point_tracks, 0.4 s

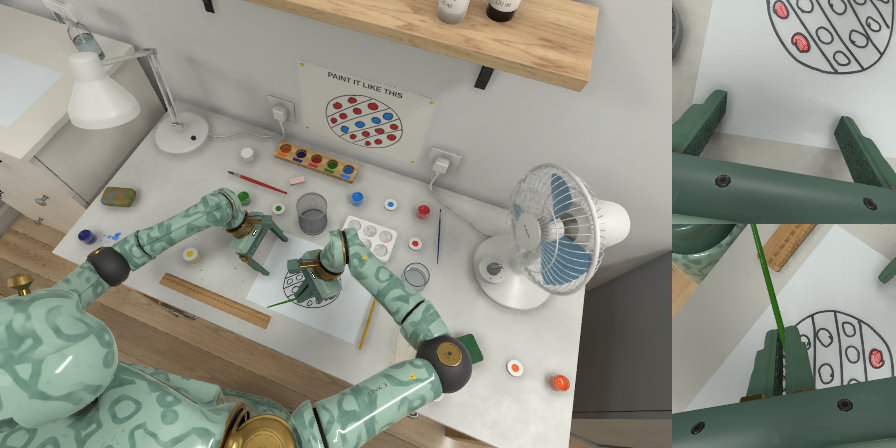R -85 175 913, -49 61 62, -48 -79 39, 5. L -166 82 1005, 49 58 65, -41 81 -42, 96. Base. Camera 1700, 1 -46 -89
0: (323.4, 268.8, 0.838)
1: (302.3, 299.3, 0.909)
2: (297.9, 290.6, 0.918)
10: (243.9, 227.8, 0.928)
11: (262.3, 272.4, 0.981)
12: (283.0, 235.8, 1.030)
base: (0.000, 0.000, 0.000)

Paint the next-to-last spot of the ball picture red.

0: (320.1, 269.6, 0.832)
1: (298.7, 299.6, 0.903)
2: (295.0, 292.2, 0.911)
10: (244.3, 228.6, 0.932)
11: (262.3, 272.9, 0.986)
12: (283.0, 236.5, 1.035)
